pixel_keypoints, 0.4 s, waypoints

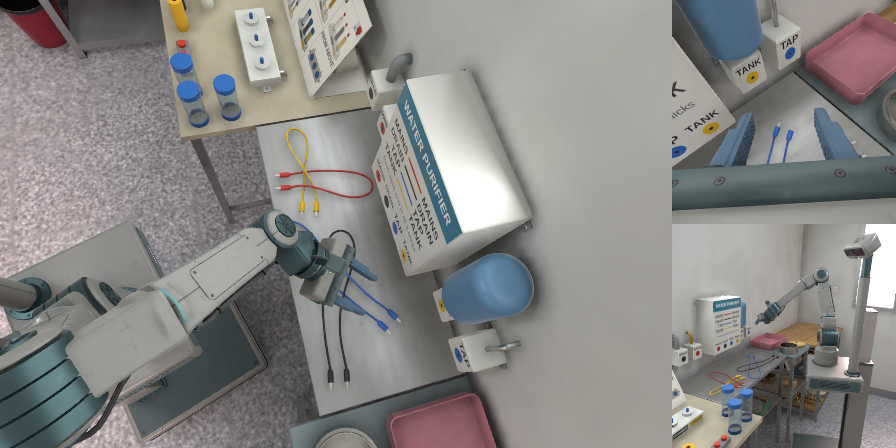R 53 130 745, 70 49 51, -37 87 -33, 58. Base. Camera 1033, 10 -33 -94

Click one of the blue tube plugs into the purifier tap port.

R513573702551599675541628691 B500500500
